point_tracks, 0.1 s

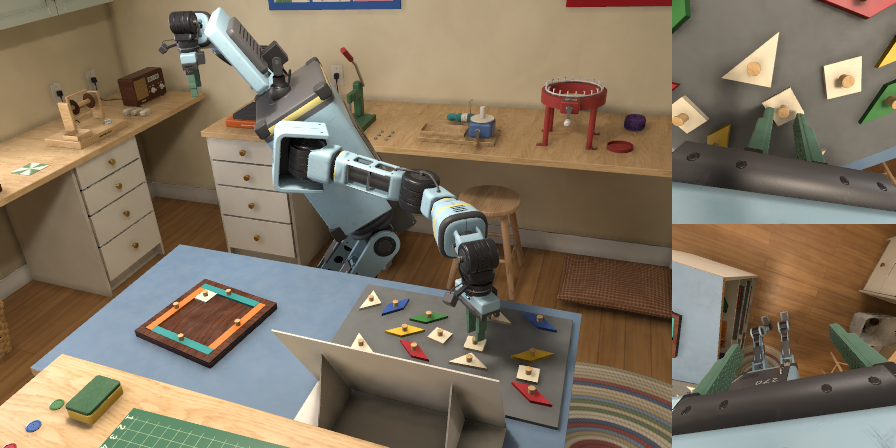R -461 -448 1983, 8 87 48, -11 -47 87, 110. L 326 251 1403, 8 87 48, -38 -42 83, 26. Base. Camera 971, -8 -87 -48
0: (188.0, 50.2, 1.925)
1: (193.4, 92.5, 1.926)
2: (197.0, 81.8, 2.040)
10: (476.1, 288.3, 1.346)
11: (469.1, 324.9, 1.422)
12: (480.4, 336.2, 1.384)
base: (0.000, 0.000, 0.000)

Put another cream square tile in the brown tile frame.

0: (188.1, 50.1, 1.925)
1: (193.5, 92.5, 1.926)
2: (197.0, 81.7, 2.040)
10: (475.5, 289.8, 1.348)
11: (468.6, 326.3, 1.424)
12: (479.9, 337.6, 1.386)
